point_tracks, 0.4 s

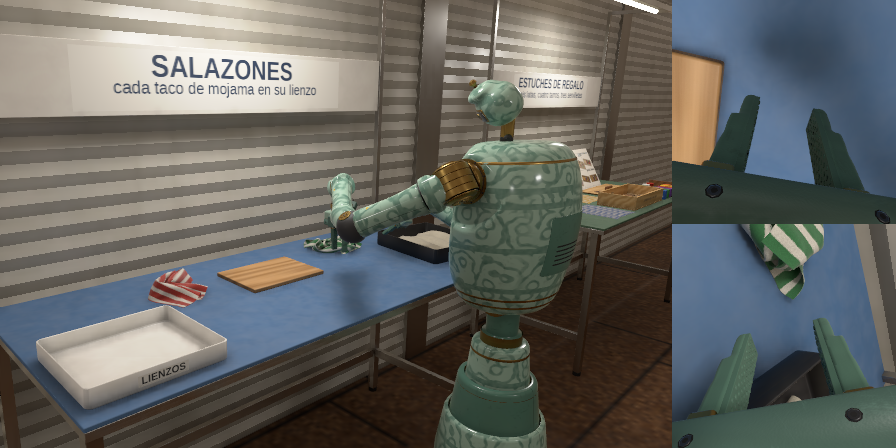R 186 8 2199, -58 51 63, -35 -86 38, 45. L 11 79 1903, -3 97 24, 70 19 -68, 38. Base. Camera 643, 2 -97 -24
0: (402.5, 208.8, 2.123)
1: (385.6, 232.1, 2.187)
2: (379.3, 217.9, 2.211)
10: (339.5, 211.9, 1.874)
11: (344.5, 248.1, 1.883)
12: (332.4, 244.4, 1.923)
base: (0.000, 0.000, 0.000)

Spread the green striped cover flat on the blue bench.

0: (401.2, 210.6, 2.122)
1: (382.6, 232.7, 2.185)
2: (375.4, 218.2, 2.201)
10: (339.4, 211.9, 1.874)
11: (344.4, 248.2, 1.883)
12: (332.4, 244.5, 1.923)
